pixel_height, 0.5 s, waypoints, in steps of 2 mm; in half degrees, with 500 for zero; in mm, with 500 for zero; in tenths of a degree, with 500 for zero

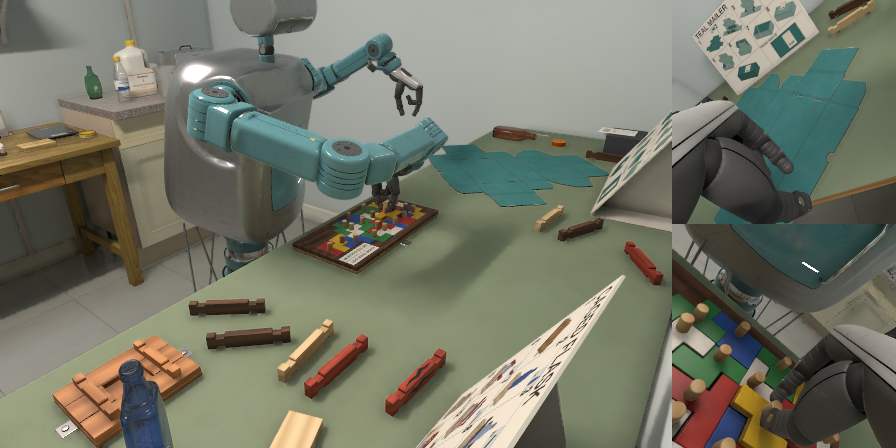R 112 483 1102, -1 100 1, -74 -1 67, 1, tips 15 34 124, 16 57 126, 7 43 69. L 225 336 1519, 0 100 0, -95 0 32, 12, tips 15 -27 125, 15 -66 126, 6 -44 74. Base. Camera 1310, -1 43 90, 100 3 0

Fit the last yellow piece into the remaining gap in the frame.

R384208409500500500499t501505499i500496499m500500500 L408111487500500500501t500500500i500500500m500500500 B500500500
